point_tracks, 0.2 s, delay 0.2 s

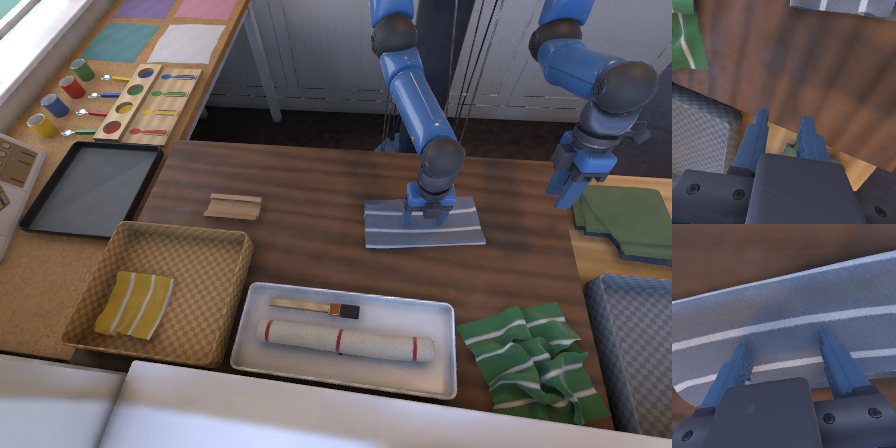R 210 -13 797, 6 48 87, -100 2 6, 70. L 456 -58 671, 4 69 72, 4 -72 69, 32. Base. Camera 1540, -6 -49 -87
0: (430.9, 189.4, 0.692)
1: (440.5, 217.4, 0.794)
2: (402.6, 218.2, 0.799)
10: (589.0, 144.0, 0.584)
11: (553.0, 186.4, 0.689)
12: (564.0, 203.5, 0.653)
base: (0.000, 0.000, 0.000)

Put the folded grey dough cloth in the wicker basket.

0: (430.4, 191.0, 0.697)
1: (440.0, 218.6, 0.799)
2: (402.4, 219.4, 0.804)
10: (589.0, 144.1, 0.584)
11: (553.0, 186.5, 0.689)
12: (564.0, 203.5, 0.653)
